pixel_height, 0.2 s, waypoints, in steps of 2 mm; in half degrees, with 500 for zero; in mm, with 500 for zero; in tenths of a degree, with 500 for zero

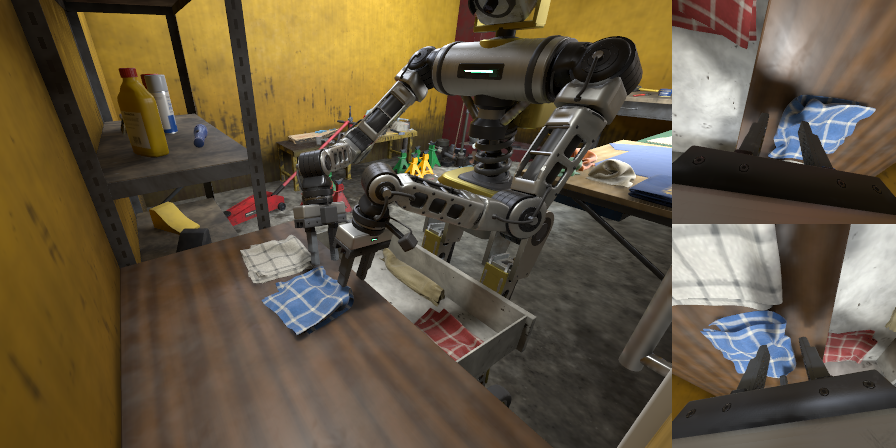R -32 399 604, 9 91 -40, 80 17 57, 42. L 27 400 533, -23 97 2, -76 -17 -62, 42. Base. Camera 1269, -1 46 89, 100 2 0

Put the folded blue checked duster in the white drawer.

R324263431509506494502 L348284431506510494504 B499500500
